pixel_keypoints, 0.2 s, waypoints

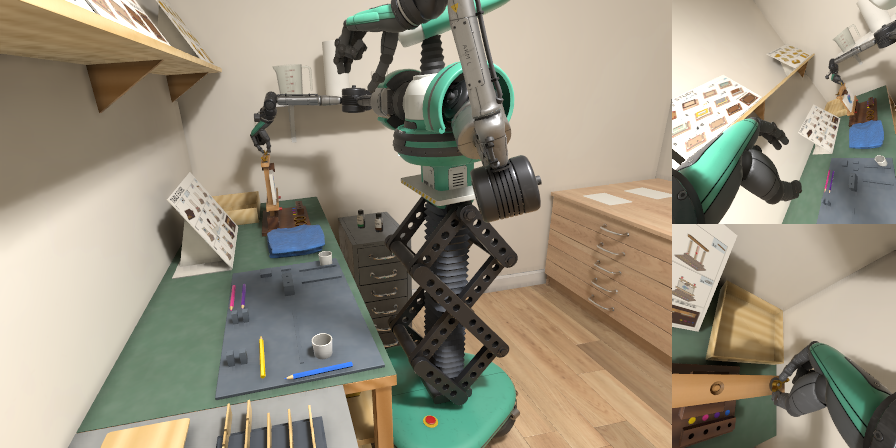R -305 -319 1669, 27 81 52, -90 2 44, 7, tips 15 31 125, 15 62 126, 6 44 75, -10 40 66, -21 39 60. L 41 -273 707, -30 73 62, 67 62 -41, 57, tips 15 -11 124, 23 -83 126, 6 -82 126, -10 -40 66, -21 -39 59. Base. Camera 1315, -8 -94 -34

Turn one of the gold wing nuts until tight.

R418349500430388502427389499t502505498i500497499m500500500r499500500l500500500 L546171500t500499500r500500500l500500500 B500500500
